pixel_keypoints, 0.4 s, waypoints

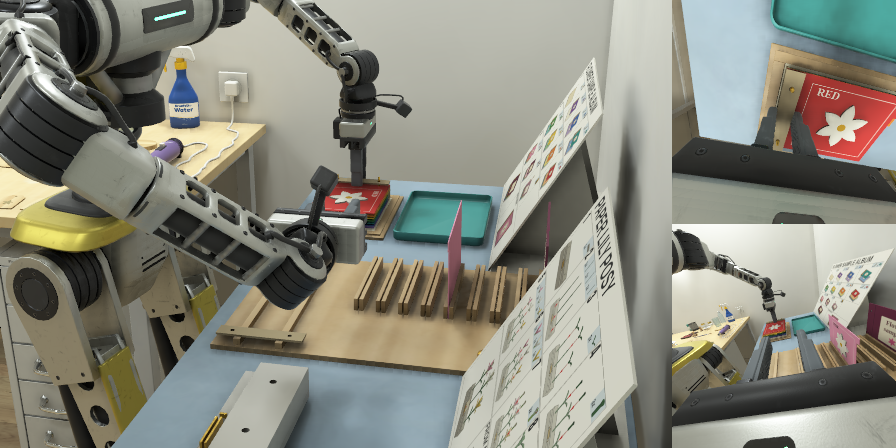R 1 -21 1153, 24 -35 90, 97 8 -22, 35. L 43 -89 1713, 2 93 37, -23 36 -90, 21. Base. Camera 585, -1 -93 -36

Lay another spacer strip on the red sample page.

R476526500 L521339500520433506523428495 B500500500
